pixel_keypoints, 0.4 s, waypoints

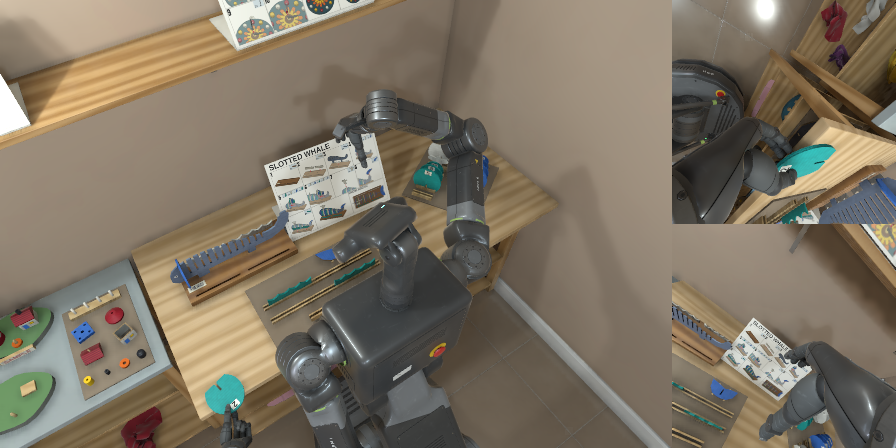R 42 -194 1220, 4 61 79, -53 -66 54, 96, tips 15 -12 123, 21 106 124, 4 106 125, -13 107 122, -28 104 102. L -304 537 1322, -17 -77 61, -4 -61 -79, 24, tips 15 -27 125, 23 -66 126, 6 -66 126, -10 -40 66, -21 -39 60. Base. Camera 1360, -4 -62 -79

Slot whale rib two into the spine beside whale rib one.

R514335500527409500503371500 L395844500393775505394780495t500491500i500512500m500510500r500500500l500500500 B500500500
